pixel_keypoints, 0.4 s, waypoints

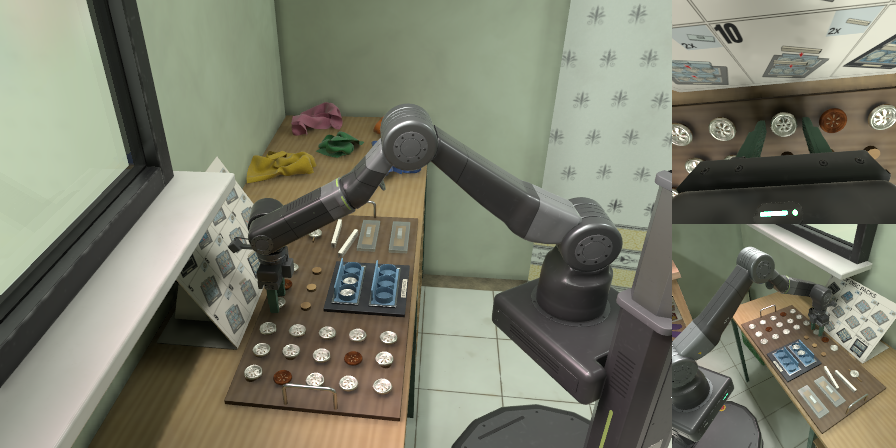R -138 178 1425, 5 84 53, 16 -53 83, 52. Base. Camera 938, -5 -84 -53

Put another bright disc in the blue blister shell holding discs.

R436549500438621505444599495 B500500500
